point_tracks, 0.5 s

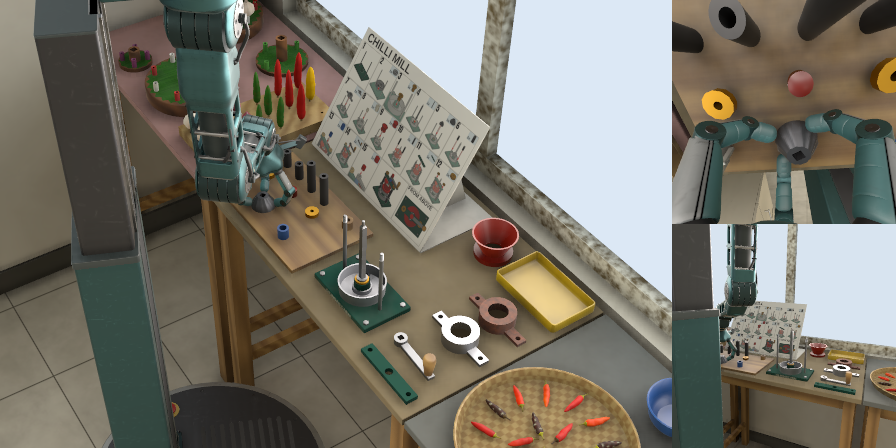R -155 -57 2373, 0 73 68, -4 68 -73, 43, tips 0 -18 136, 31 18 142, -31 18 143. Base. Camera 1590, 0 -73 -68
0: (260.5, 153.2, 2.291)
1: (264.1, 186.8, 2.396)
2: (261.7, 206.4, 2.350)
3: (0.000, -0.018, 0.136)
4: (0.031, 0.018, 0.142)
5: (-0.031, 0.018, 0.143)
base: (0.000, 0.000, 0.000)

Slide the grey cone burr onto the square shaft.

0: (270.0, 129.9, 2.213)
1: (273.7, 168.0, 2.313)
2: (270.5, 183.0, 2.278)
4: (0.006, 0.004, 0.128)
5: (-0.006, 0.004, 0.130)
